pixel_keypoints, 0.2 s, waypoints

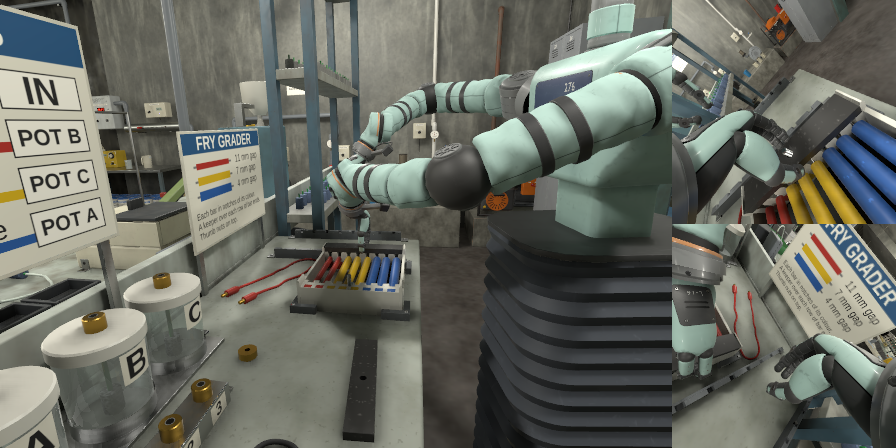R 27 -70 974, 4 97 26, -99 7 -13, 16, tips 13 25 105, 18 53 105, 3 54 105. L 67 53 896, 5 96 27, -21 27 -94, 32, tips 13 -17 104, 18 -61 105, 3 -61 105. Base. Camera 1229, -4 -96 -26

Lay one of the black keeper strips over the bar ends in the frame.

R508391499516459500500460499t500500500m500500500 L525459500524537496527524504t500505500i500495500m500495500 B500500500
